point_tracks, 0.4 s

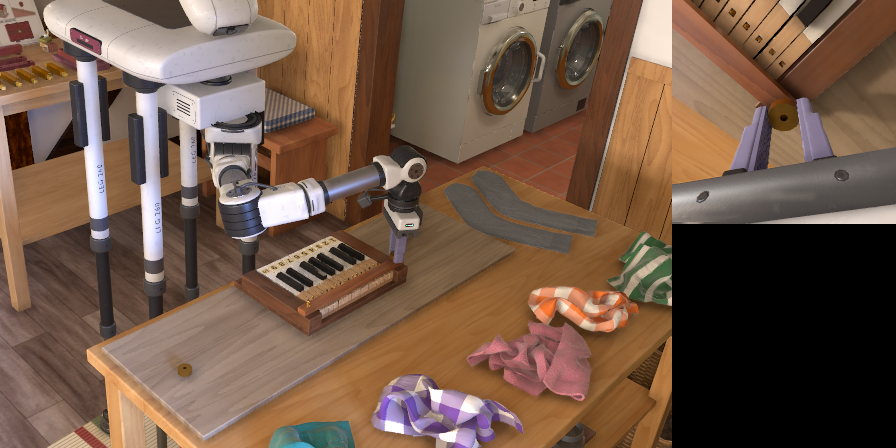R 136 66 1826, -7 86 50, -24 -50 83, 25. Base. Camera 1043, 7 -86 -50
0: (401.2, 205.9, 1.766)
1: (398.2, 257.8, 1.807)
2: (392.2, 247.1, 1.845)
base: (0.000, 0.000, 0.000)

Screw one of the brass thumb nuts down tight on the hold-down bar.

0: (401.0, 205.9, 1.766)
1: (395.9, 257.1, 1.809)
2: (394.2, 247.8, 1.843)
